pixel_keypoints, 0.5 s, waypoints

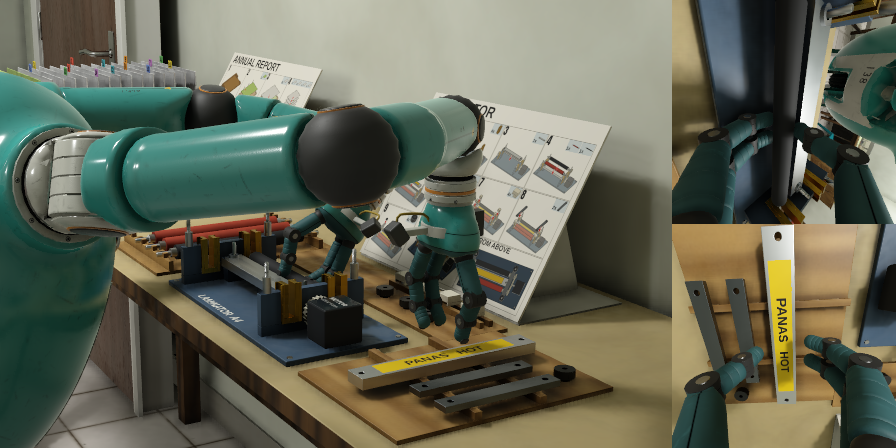R 131 116 1334, 0 97 24, -49 -21 84, 44, tips 0 -32 146, 12 30 147, -12 30 147. L -60 74 1629, -64 76 -15, -60 -61 -51, 19, tips 0 18 145, 12 -18 146, -12 -18 146. Base. Camera 1308, 0 -97 -24

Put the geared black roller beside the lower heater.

R611498500623654501594633499t500500500i500499500m500500500 L510483500449561499467588501t500504500i500496500m500496500 B500500500
